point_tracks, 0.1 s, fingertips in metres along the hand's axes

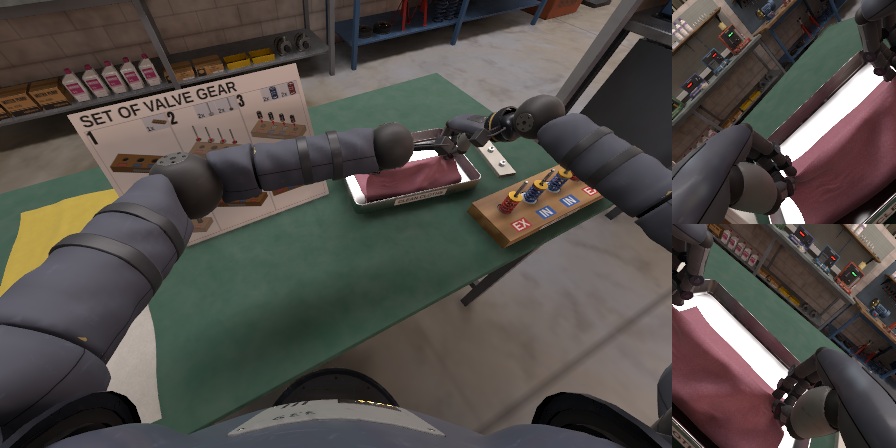R 278 -176 685, -8 46 89, -46 -80 37, 0, tips 17 43 122, 22 57 126, 4 52 124, -12 50 122, -28 52 109. L 92 -133 654, -1 44 90, 7 90 -43, 0, tips 16 -42 123, 22 -56 126, 4 -53 124, -12 -49 122, -27 -51 110. Base. Head 0 55. Camera 540, 0 -57 -82
0: (470.0, 114.4, 0.579)
1: (447.8, 155.8, 0.681)
2: (443.0, 150.2, 0.689)
3 thumb: (0.017, 0.043, 0.122)
4 index: (0.022, 0.057, 0.126)
5 middle: (0.004, 0.052, 0.124)
6 ring: (-0.012, 0.050, 0.122)
7 little: (-0.028, 0.052, 0.109)
10: (381.5, 130.8, 0.546)
11: (374.0, 171.2, 0.650)
12: (372.8, 164.4, 0.659)
13 thumb: (0.016, -0.042, 0.123)
14 index: (0.022, -0.056, 0.126)
15 middle: (0.004, -0.053, 0.124)
16 ring: (-0.012, -0.049, 0.122)
17 little: (-0.027, -0.051, 0.110)
base: (0.000, 0.000, 0.000)
head: (0.002, 0.960)

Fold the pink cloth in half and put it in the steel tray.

0: (465.8, 114.0, 0.591)
1: (445.3, 155.3, 0.693)
2: (440.5, 149.9, 0.701)
3 thumb: (0.017, 0.053, 0.118)
4 index: (0.021, 0.046, 0.122)
5 middle: (0.004, 0.051, 0.123)
6 ring: (-0.012, 0.051, 0.122)
7 little: (-0.027, 0.053, 0.109)
10: (379.1, 130.1, 0.559)
11: (372.1, 170.4, 0.661)
12: (371.0, 163.9, 0.670)
13 thumb: (0.017, -0.055, 0.118)
14 index: (0.020, -0.045, 0.122)
15 middle: (0.004, -0.051, 0.123)
head: (0.004, 0.959)
